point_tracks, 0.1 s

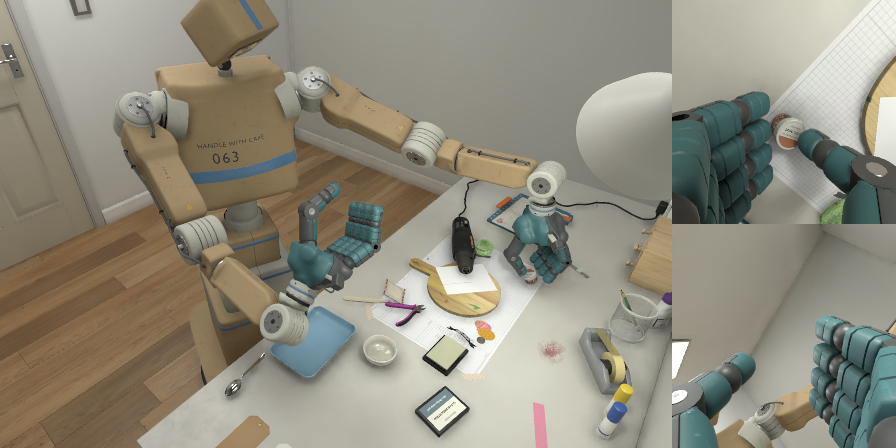R 23 -38 883, 46 -88 12, 75 46 47, 59, tips 0 -44 180, 43 41 184, 14 41 184, -14 41 184, -43 41 184. L 533 115 1197, 12 83 54, -99 12 3, 27, tips 0 28 181, 43 -24 184, 14 -24 184, -14 -24 184, -43 -24 184. Camera 1605, 0 -81 -59
0: (318.7, 257.5, 0.869)
1: (331.7, 194.6, 0.864)
2: (361.0, 213.4, 0.901)
3: (0.000, -0.044, 0.180)
4: (0.043, 0.041, 0.184)
5: (0.014, 0.041, 0.184)
6: (-0.014, 0.041, 0.184)
7: (-0.043, 0.041, 0.184)
10: (537.4, 228.8, 1.133)
11: (522.9, 266.3, 1.198)
12: (540.2, 264.4, 1.197)
13: (0.000, 0.028, 0.181)
14: (0.043, -0.024, 0.184)
15: (0.014, -0.024, 0.184)
16: (-0.014, -0.024, 0.184)
17: (-0.043, -0.024, 0.184)

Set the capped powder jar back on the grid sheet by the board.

0: (318.8, 257.5, 0.869)
1: (331.7, 194.5, 0.864)
2: (361.3, 213.6, 0.901)
3: (0.000, -0.045, 0.180)
10: (537.9, 227.7, 1.130)
11: (523.3, 265.3, 1.195)
12: (540.7, 263.4, 1.194)
13: (0.000, 0.027, 0.180)
15: (0.014, -0.025, 0.184)
16: (-0.014, -0.025, 0.184)
